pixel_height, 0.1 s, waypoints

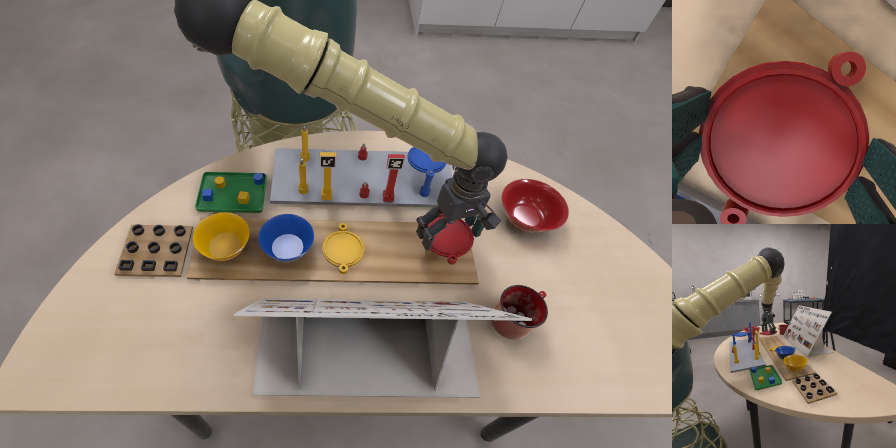R 270 758 527, 0 100 -1, -95 0 -31, 105. Camera 827, 3 81 58, 100 -4 0

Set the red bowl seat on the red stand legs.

R447222096501499500491
